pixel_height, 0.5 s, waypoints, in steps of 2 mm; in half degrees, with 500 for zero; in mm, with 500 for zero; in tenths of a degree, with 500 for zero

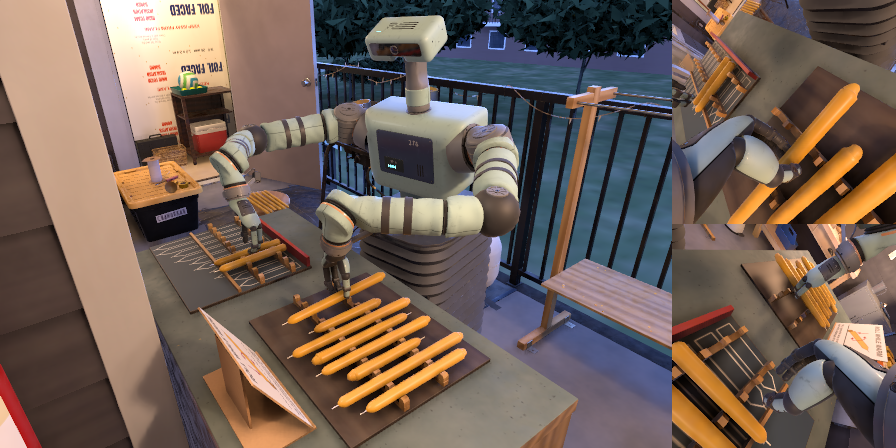R -234 511 956, -21 97 13, 58 23 -78, 28, tips 13 19 105, 18 60 106, 4 60 106. L -10 553 793, 22 92 -33, 52 -40 -76, 15, tips 13 -26 104, 17 -53 105, 4 -53 106. Base. Camera 1468, -2 44 90, 100 4 0

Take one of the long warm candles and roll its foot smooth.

R279233498487487525499t500500500i501500500m500500500 L319261472510491543486t502481493i499512496m500508497 B500500500
